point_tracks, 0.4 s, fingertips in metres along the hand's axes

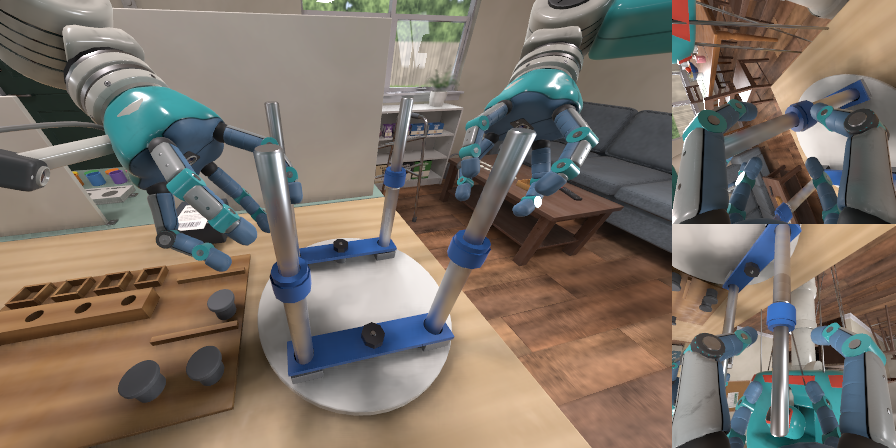R 173 -39 240, -43 90 -11, 32 4 -95, 70, tips 0 -42 123, 42 0 123, 0 42 123, -42 0 123. L -71 1 199, 68 72 12, -72 69 -5, 70, tips 0 42 123, 42 0 123, 0 -42 123, -41 0 123. Base. Head -8 36. Camera 1171, 0 -81 -59
0: (535.1, 92.5, 0.253)
1: (461.6, 190.6, 0.282)
2: (549.9, 180.3, 0.197)
3 thumb: (0.000, -0.042, 0.123)
4 index: (0.042, 0.000, 0.123)
5 middle: (0.000, 0.042, 0.123)
6 ring: (-0.042, 0.000, 0.123)
10: (147.4, 117.9, 0.184)
11: (215.9, 259.6, 0.197)
12: (291.5, 189.2, 0.201)
13 thumb: (0.000, 0.042, 0.123)
14 index: (0.042, 0.000, 0.123)
15 middle: (0.000, -0.042, 0.123)
16 ring: (-0.041, 0.000, 0.123)
base: (0.000, 0.000, 0.000)
head: (-0.138, 0.629)

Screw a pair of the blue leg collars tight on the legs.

0: (530.7, 100.8, 0.257)
1: (458.4, 196.5, 0.287)
2: (543.1, 189.2, 0.201)
6 ring: (-0.043, 0.000, 0.123)
10: (147.2, 118.0, 0.184)
11: (215.5, 259.9, 0.197)
12: (291.5, 189.0, 0.201)
13 thumb: (0.000, 0.043, 0.123)
16 ring: (-0.042, 0.000, 0.123)
